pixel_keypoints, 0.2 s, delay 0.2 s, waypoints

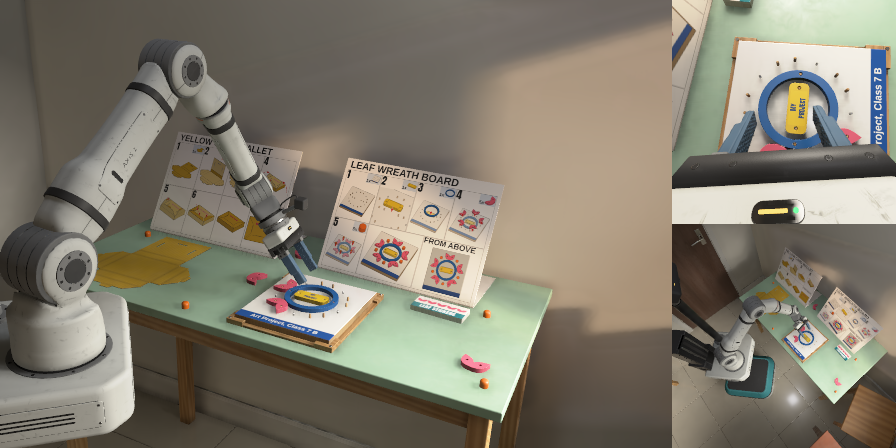R -69 110 1505, 52 84 14, -28 32 -91, 69. Camera 1488, 4 -94 -35

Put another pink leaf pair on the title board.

R476520453503574467501600463
